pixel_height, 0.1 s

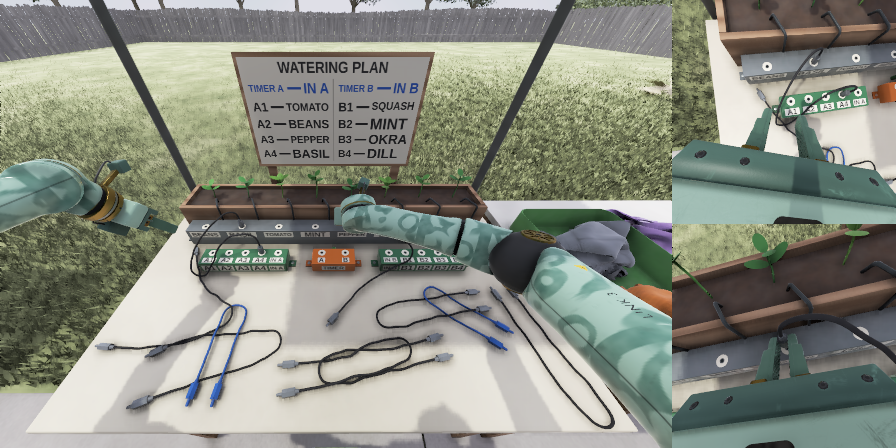R 52 460 522, 1 68 73, 100 -1 0, 13. L -420 378 397, 17 87 47, 94 0 -34, 34. Base. Head 0 43. Camera 573, 0 68 73, 100 0 0

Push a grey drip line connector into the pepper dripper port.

R352219102500500499487 L163225195 B500500500
